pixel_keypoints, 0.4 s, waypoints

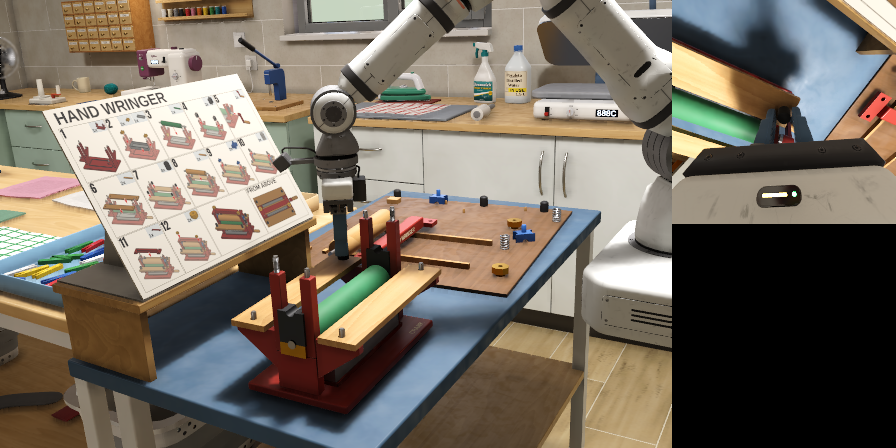R 9 35 1205, 6 95 31, 1 -31 95, 23. Base. Camera 528, -6 -95 -30

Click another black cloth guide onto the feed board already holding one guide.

R499418498504532494504516502 B500500501
